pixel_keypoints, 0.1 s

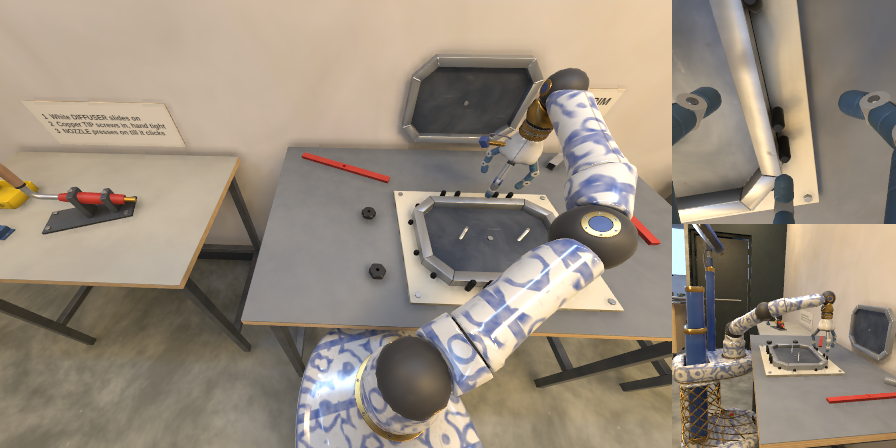R 451 -118 717, -1 60 80, 67 -59 46, 97, tips 0 -60 147, 47 27 147, -47 27 147. Base. Camera 562, 0 -64 -77

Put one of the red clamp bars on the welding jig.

R658373522629441527643413515t500508500i490495499m510494499 B500500500
